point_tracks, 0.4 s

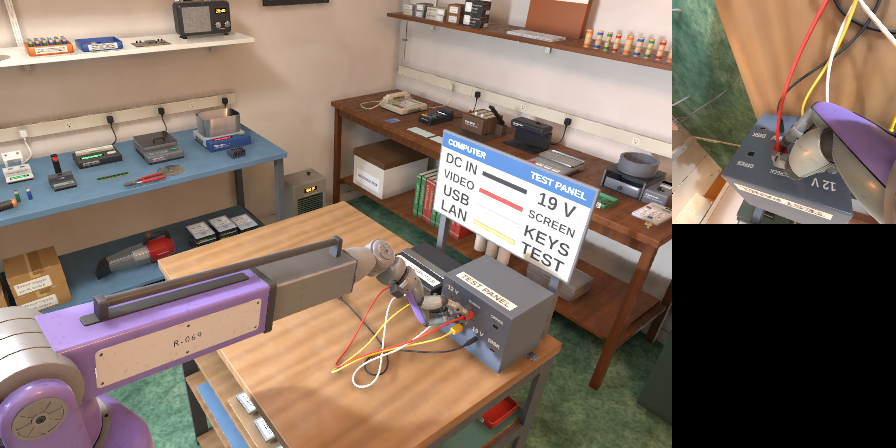R 276 199 1073, 99 12 -12, -4 86 52, 0, tips 16 39 122, 16 60 122, 7 33 70, -8 29 64, -17 30 57. Base. Camera 825, 2 -86 -50
0: (405.9, 306.3, 1.088)
1: (461.7, 310.5, 1.068)
2: (460.1, 317.4, 1.078)
3: (0.016, 0.039, 0.122)
4: (0.016, 0.060, 0.122)
5: (0.007, 0.033, 0.070)
6: (-0.008, 0.029, 0.064)
7: (-0.017, 0.030, 0.057)
base: (0.000, 0.000, 0.000)

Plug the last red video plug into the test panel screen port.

0: (407.3, 305.4, 1.090)
1: (463.0, 309.4, 1.070)
2: (461.4, 316.5, 1.080)
3: (0.019, 0.065, 0.108)
4: (0.021, 0.037, 0.113)
7: (-0.016, 0.031, 0.057)
